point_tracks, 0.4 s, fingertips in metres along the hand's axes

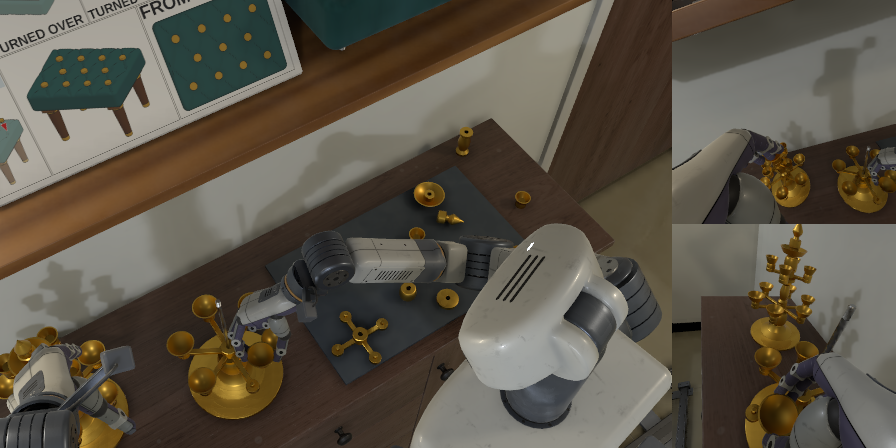R -128 218 1275, -6 85 53, -99 -10 6, 36, tips 15 20 124, 24 71 126, 6 70 125, -10 43 56, -22 42 51. L -276 191 872, 24 34 91, 68 61 -41, 96, tips 15 12 123, 21 -106 124, 4 -106 125, -13 -107 122, -28 -104 102. Base. Camera 1351, 1 -56 -83
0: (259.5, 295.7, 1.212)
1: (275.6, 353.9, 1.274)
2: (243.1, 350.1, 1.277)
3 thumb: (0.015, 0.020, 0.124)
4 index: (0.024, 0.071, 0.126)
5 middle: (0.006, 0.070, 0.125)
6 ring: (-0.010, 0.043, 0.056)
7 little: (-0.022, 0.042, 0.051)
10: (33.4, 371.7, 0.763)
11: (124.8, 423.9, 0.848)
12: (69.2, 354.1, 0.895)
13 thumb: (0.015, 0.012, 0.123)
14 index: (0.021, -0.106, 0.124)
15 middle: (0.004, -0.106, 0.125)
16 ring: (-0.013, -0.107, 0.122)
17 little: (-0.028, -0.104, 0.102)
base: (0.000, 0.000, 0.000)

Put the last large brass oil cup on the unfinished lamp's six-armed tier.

0: (252.4, 308.0, 1.209)
1: (264.5, 365.8, 1.270)
2: (240.4, 362.9, 1.273)
3 thumb: (0.016, 0.031, 0.122)
4 index: (0.023, 0.065, 0.124)
5 middle: (0.006, 0.066, 0.124)
6 ring: (-0.011, 0.043, 0.056)
10: (33.6, 371.6, 0.763)
11: (124.9, 423.8, 0.848)
12: (69.4, 354.0, 0.895)
